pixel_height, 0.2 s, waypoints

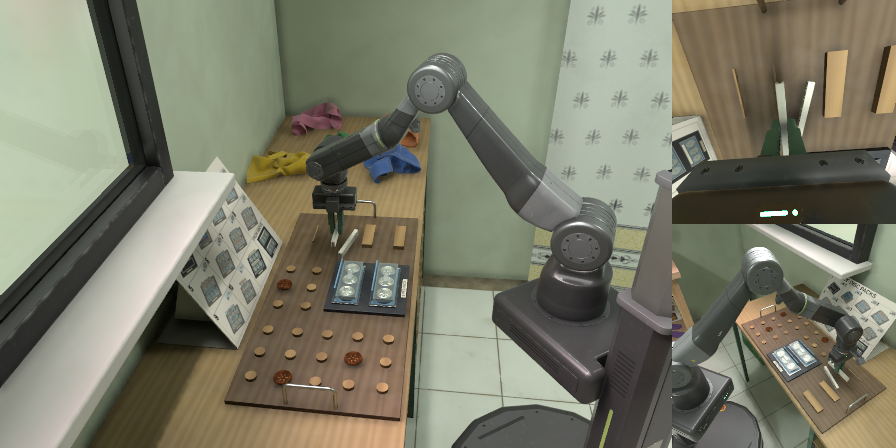R -40 874 1356, 0 100 0, 99 0 -16, 10. Base. Camera 938, -3 53 84, 100 5 0

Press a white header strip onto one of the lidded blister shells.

R336233077500500500490 B500500500
